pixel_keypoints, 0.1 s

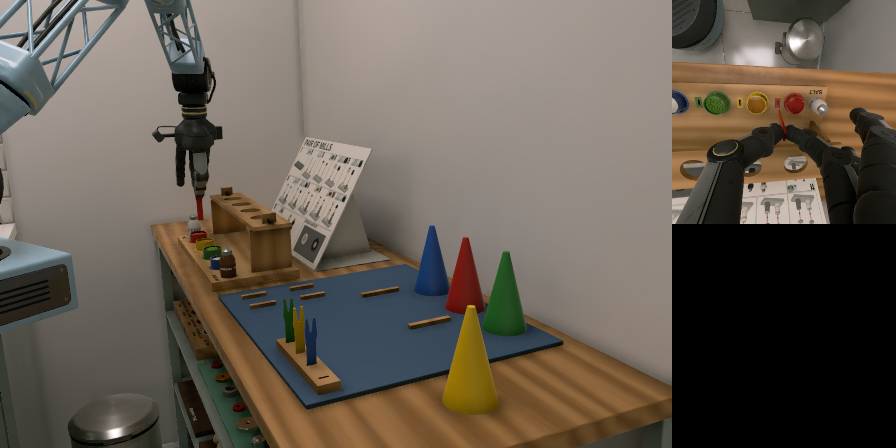R -344 -91 1564, -2 94 33, -38 -31 87, 0, tips 0 -12 175, 30 94 176, 0 9 177, -30 94 176. Base. Camera 411, -4 -97 -22

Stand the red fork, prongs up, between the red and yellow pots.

R361374502364446502363443502t500508496i500500500m500487494r500500500 B500500500
